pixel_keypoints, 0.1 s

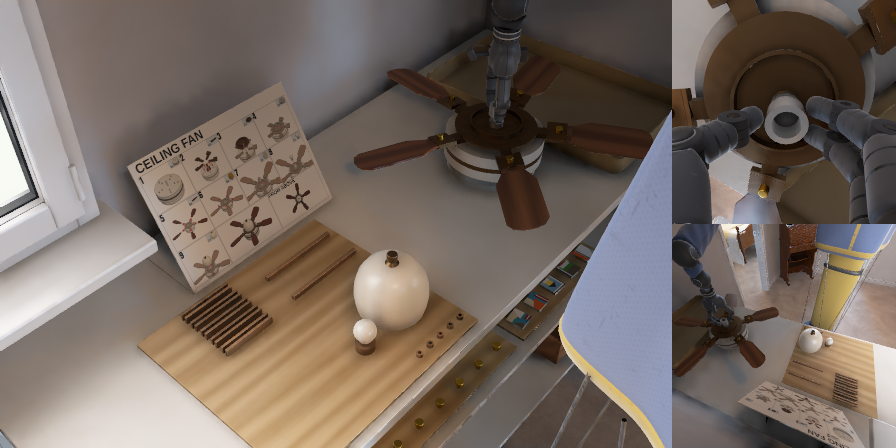R 382 -276 1839, 4 74 67, 7 -67 74, 39, tips 0 -32 177, 15 30 178, -15 30 179. Base. Camera 1996, -3 -75 -66

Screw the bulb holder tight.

R666257500661335499659312501t500500500i500500500m500500500 B500500500
